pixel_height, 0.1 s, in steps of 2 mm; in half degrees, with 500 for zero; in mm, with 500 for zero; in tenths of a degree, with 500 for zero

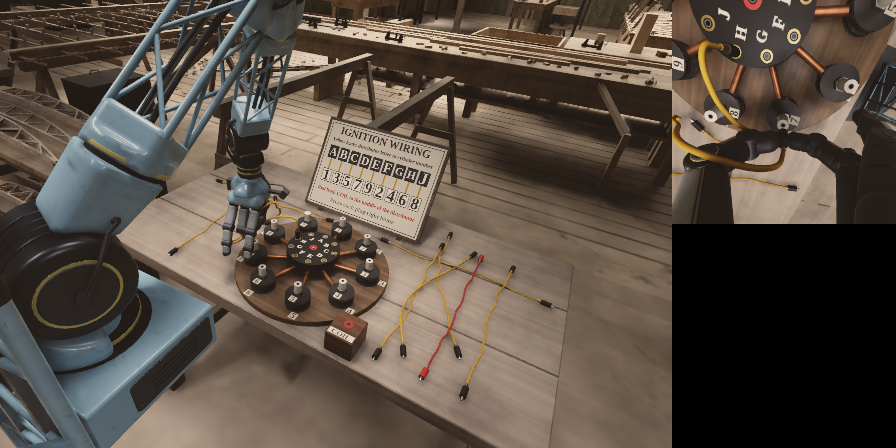R -186 639 882, 0 100 0, -28 0 -96, 7, tips 0 -17 157, 30 97 175, 0 13 161, -30 96 175. Base. Camera 1621, 3 56 83, 100 -6 0

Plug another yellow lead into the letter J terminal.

R254223502500496500493t500516491i500497502m500472481r500498502 B500500500
